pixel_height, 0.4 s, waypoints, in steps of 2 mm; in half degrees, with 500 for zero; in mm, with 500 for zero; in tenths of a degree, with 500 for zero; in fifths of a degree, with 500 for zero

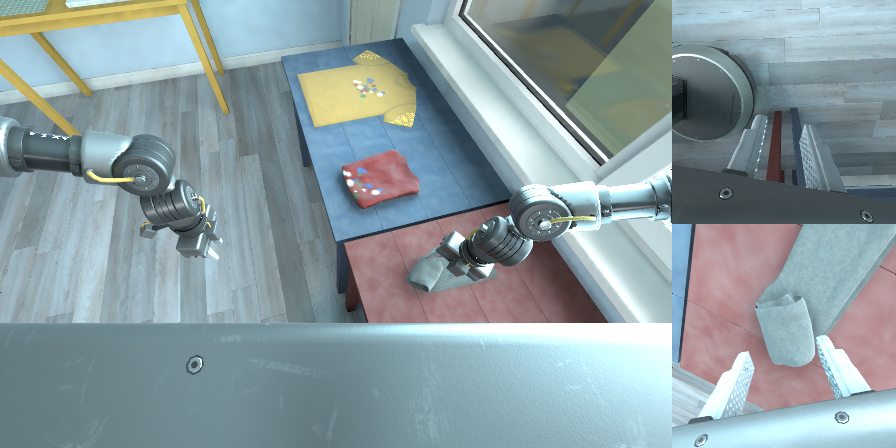R 271 671 245, -19 97 13, 77 23 -59, 62. L -302 627 275, 0 100 0, 0 0 100, 34. Base. Head 0 61. Camera 1550, 0 88 48, 100 0 0

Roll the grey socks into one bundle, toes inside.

R434255442486500478500 L214247461500500500500 B500500500 E500500
